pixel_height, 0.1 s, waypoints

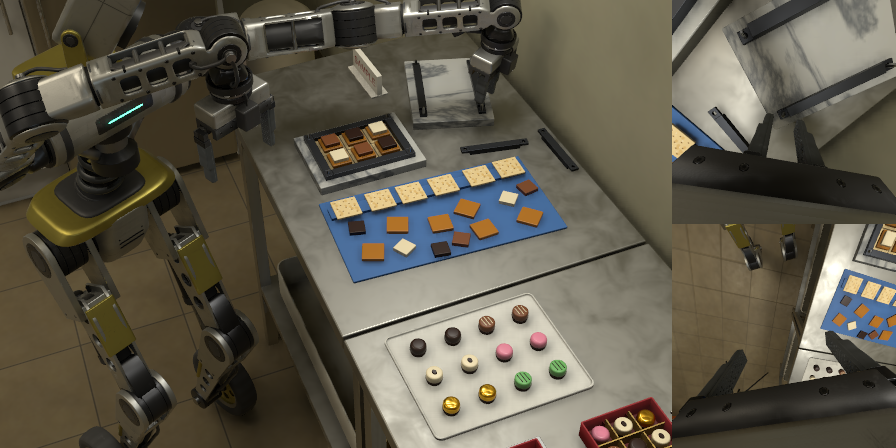R -195 1014 1229, 0 100 0, 71 0 71, 110. L 254 1257 1700, -11 99 8, 59 0 81, 30. Base. Camera 1329, -3 69 72, 100 4 0

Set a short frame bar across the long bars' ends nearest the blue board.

R239154314 L487099072496475492500 B500500500
